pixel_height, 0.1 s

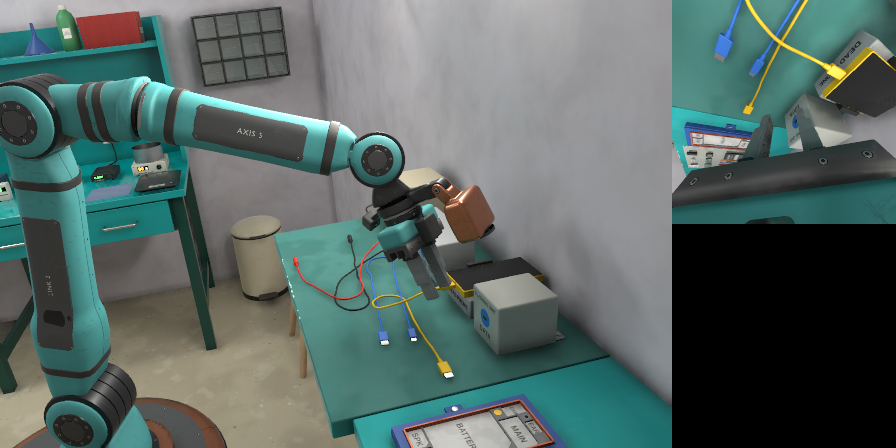R 116 437 762, 35 91 -25, 60 -1 80, 33. Camera 529, -4 38 92, 99 10 0

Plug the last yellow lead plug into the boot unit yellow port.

R436295092499539501504
